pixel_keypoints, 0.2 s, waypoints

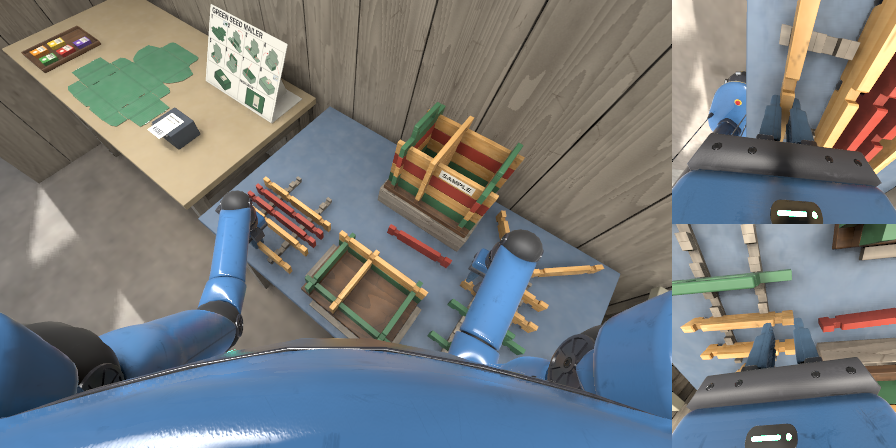R 386 155 832, 0 47 88, -83 -49 26, 29. L -253 57 972, 0 47 88, 63 -68 37, 14. Base. Head 0 62. Camera 927, 0 -47 -88

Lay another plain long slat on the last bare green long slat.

R669557509657588506641573510 L411495469423519470419526475
